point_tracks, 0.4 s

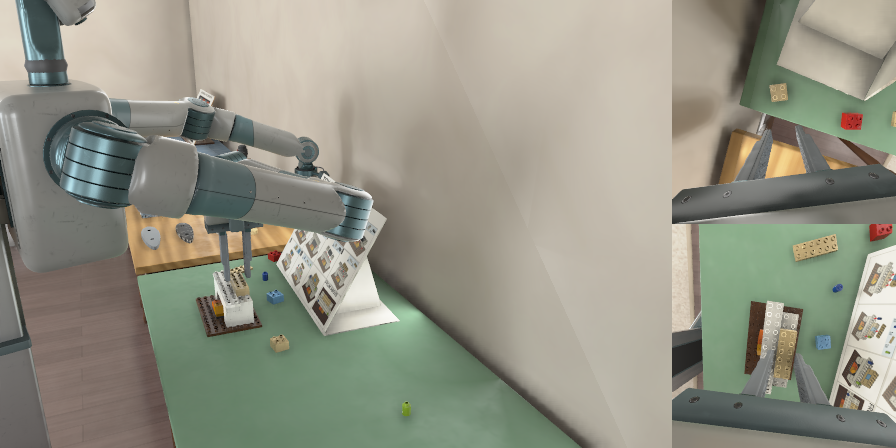R -237 119 1366, 1 94 34, 93 -13 33, 37. L -89 22 1787, 1 94 34, -64 26 -72, 43. Base. Camera 675, 0 -94 -34
0: (233.1, 225.5, 1.326)
1: (224.5, 274.2, 1.357)
2: (248.2, 270.5, 1.376)
10: (305.6, 193.3, 1.746)
11: (299.7, 232.7, 1.764)
12: (313.4, 227.2, 1.809)
base: (0.000, 0.000, 0.000)

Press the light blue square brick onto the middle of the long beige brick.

0: (259.1, 215.4, 1.359)
1: (248.9, 264.5, 1.383)
2: (273.9, 258.6, 1.416)
10: (305.7, 193.5, 1.746)
11: (299.7, 232.9, 1.764)
12: (313.4, 227.4, 1.810)
